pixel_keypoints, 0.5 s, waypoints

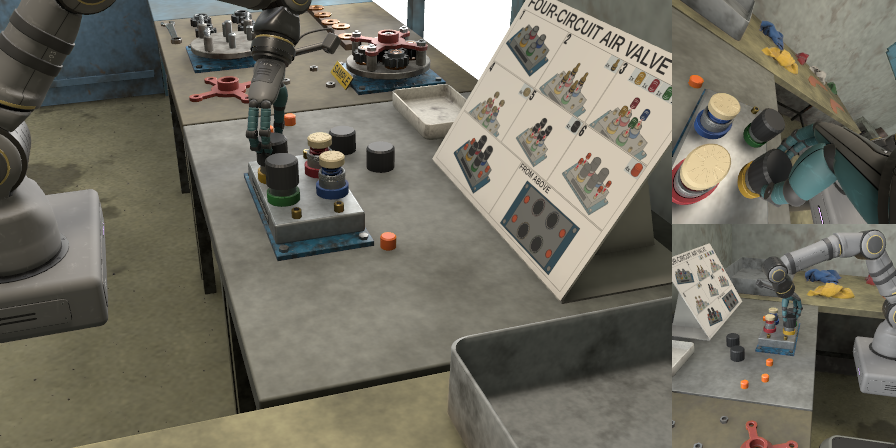R -96 -123 1165, 3 87 48, -36 46 -81, 39, tips 12 12 105, 20 64 105, 6 64 106. Base. Camera 562, -2 -87 -49

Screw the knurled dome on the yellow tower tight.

R430255500440361502430387497t500497500i500502500m500502500 B500500500
